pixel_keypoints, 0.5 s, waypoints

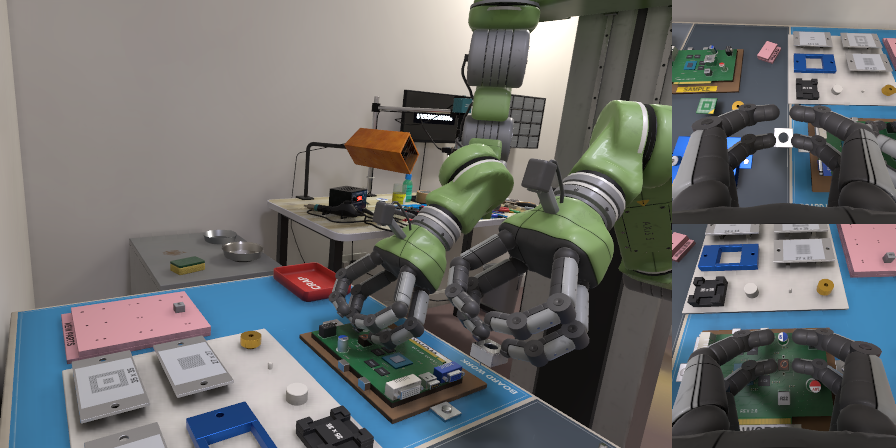R 21 127 557, -65 73 -21, -53 -23 81, 16, tips 18 -17 131, 18 16 130, -18 16 130, -18 -16 130. L 127 97 402, -67 70 -24, -53 -23 81, 9, tips 18 13 131, 18 -13 131, -18 -16 132, -18 16 132. Base. Camera 289, 7 -97 -23

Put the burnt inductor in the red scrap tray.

R577545500522663509511650491t500508500i500494500m500494500r500506500 L721519500633656495656674505t500500500i500499500m500529477r500471477 B500500500
